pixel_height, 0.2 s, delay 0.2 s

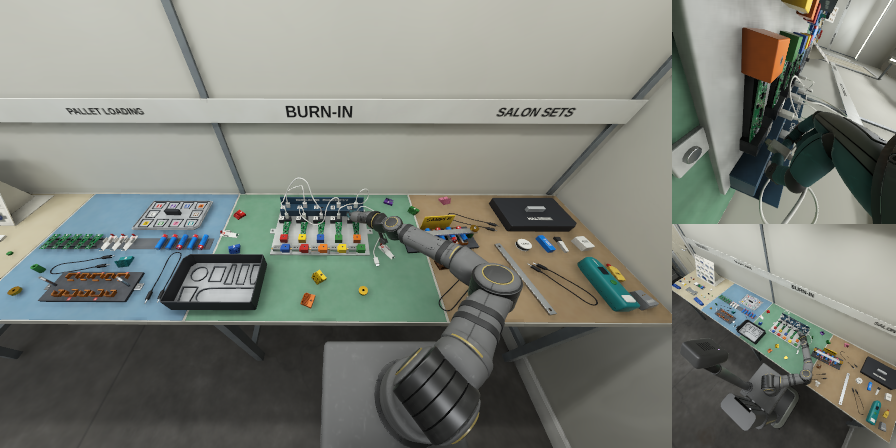R 81 643 642, -2 47 88, -99 -10 3, 2, tips 17 28 90, 16 47 91, 6 38 53. Base. Head 0 48. Camera 699, 0 74 67, 100 0 0

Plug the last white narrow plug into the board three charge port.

R355211055500494492498t502517491i504483487m500500500 B500500500
